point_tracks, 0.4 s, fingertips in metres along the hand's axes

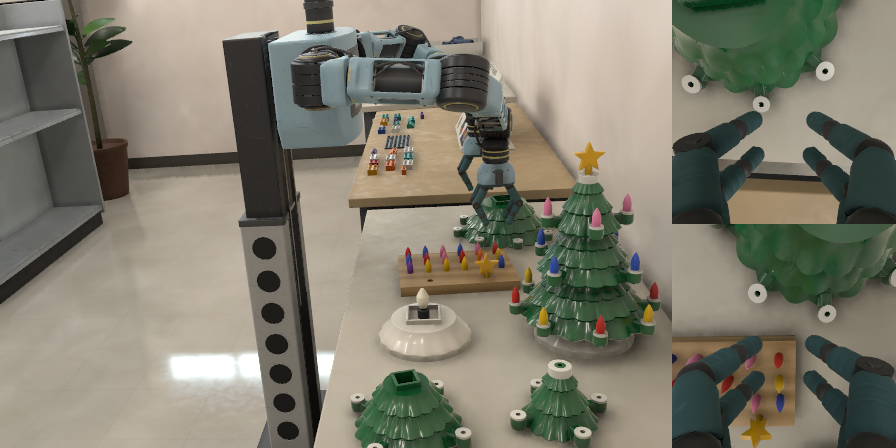R 372 -16 1590, 8 94 33, 99 -6 -8, 36, tips 19 -26 131, 19 26 131, -19 26 131, -19 -26 131. L 387 -110 1849, 9 94 33, -99 6 8, 37, tips 19 27 131, 19 -26 131, -19 -26 131, -19 26 131. Base. Camera 1406, -9 -94 -33
0: (494.9, 165.8, 1.551)
1: (482.9, 216.6, 1.592)
2: (507.5, 215.2, 1.588)
3 thumb: (0.019, -0.026, 0.131)
4 index: (0.019, 0.026, 0.131)
5 middle: (-0.019, 0.026, 0.131)
6 ring: (-0.019, -0.026, 0.131)
10: (477.9, 138.7, 1.809)
11: (467.9, 183.1, 1.851)
12: (489.3, 181.7, 1.847)
13 thumb: (0.019, 0.027, 0.131)
14 index: (0.019, -0.026, 0.131)
15 middle: (-0.019, -0.026, 0.131)
16 ring: (-0.019, 0.026, 0.131)
base: (0.000, 0.000, 0.000)

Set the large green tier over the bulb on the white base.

0: (508.2, 181.4, 1.565)
1: (496.3, 231.5, 1.606)
2: (520.7, 230.0, 1.602)
4 index: (0.019, 0.027, 0.131)
5 middle: (-0.019, 0.027, 0.131)
6 ring: (-0.019, -0.027, 0.131)
10: (489.5, 152.2, 1.824)
11: (479.6, 196.0, 1.866)
12: (500.8, 194.5, 1.861)
14 index: (0.019, -0.027, 0.131)
